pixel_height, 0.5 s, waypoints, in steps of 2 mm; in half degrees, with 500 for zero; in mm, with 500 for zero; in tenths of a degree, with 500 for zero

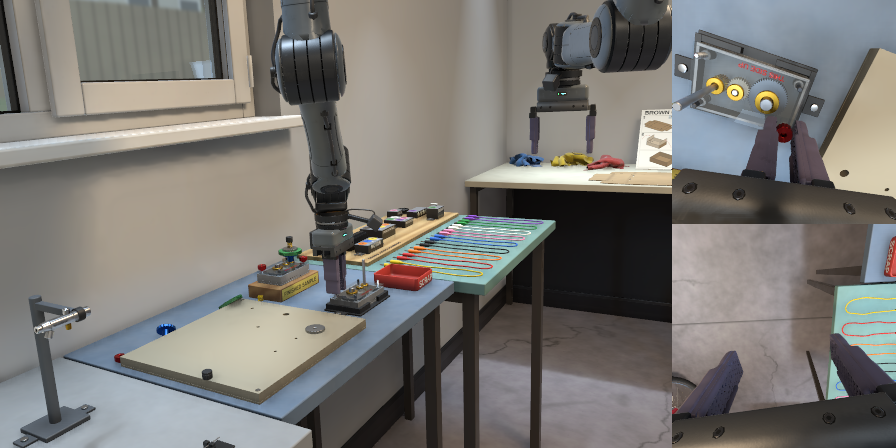R 454 140 1260, 0 100 0, -92 0 40, 94. L -21 389 1196, 0 100 -1, -42 -1 -91, 18. Base. Camera 1239, -1 21 98, 100 6 0

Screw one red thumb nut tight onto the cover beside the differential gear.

R561146550 L335285425500615500482 B500500500
